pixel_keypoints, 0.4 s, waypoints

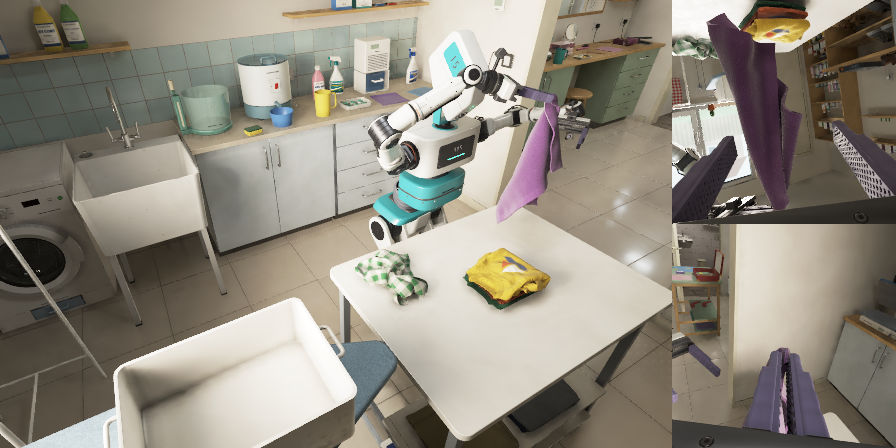R 653 -390 1206, 97 21 11, -3 57 -82, 7. L 857 -312 1481, -55 62 -56, 83 31 -47, 103. Base. Camera 952, -3 -82 -57

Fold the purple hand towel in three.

R673296500706308503712314497 B500500500
